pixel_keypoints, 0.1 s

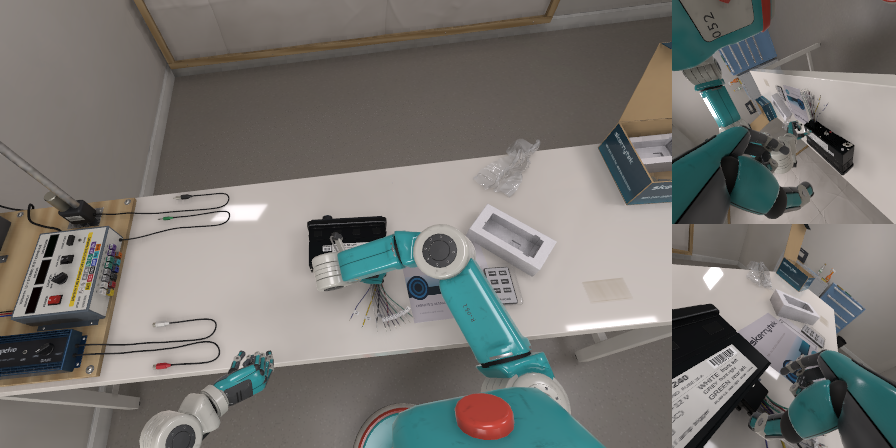R 80 93 793, 8 18 98, 99 -10 -7, 29, tips 10 4 82, 10 57 83, 4 28 49, -7 27 44, -14 26 40. L -130 212 594, -2 -46 89, -100 -1 -3, 20, tips 10 -10 82, 10 -52 83, 4 -29 49, -7 -26 44, -14 -26 40. Camera 808, -7 -49 -87

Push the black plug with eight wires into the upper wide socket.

R538541463523554468549546470t500500500i500500500m500500500r500500500l500500500 L403799500404694500432695500t500500500i500499500m500500500r500500500l500500499
